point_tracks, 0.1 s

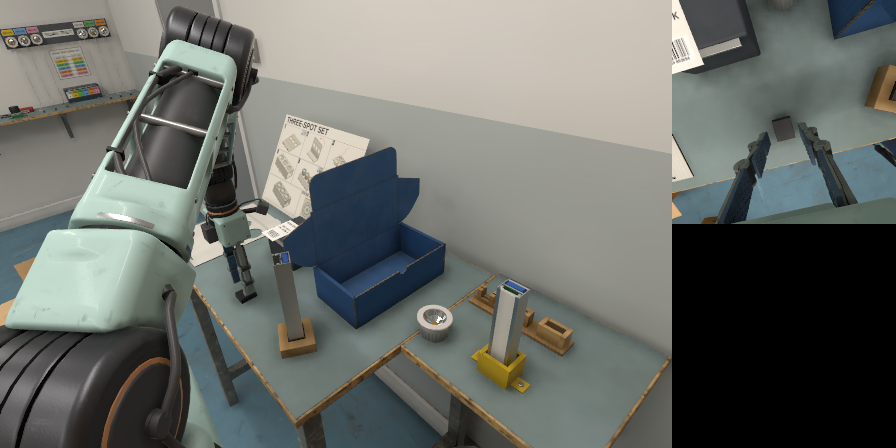R -218 129 910, 9 86 50, 60 35 -72, 50. Base. Camera 602, -9 -86 -51
0: (229.3, 234.9, 0.850)
1: (234.6, 272.0, 0.935)
2: (247.7, 285.9, 0.885)
base: (0.000, 0.000, 0.000)

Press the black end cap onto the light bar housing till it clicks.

0: (231.3, 241.7, 0.858)
1: (236.4, 277.8, 0.943)
2: (249.5, 291.8, 0.893)
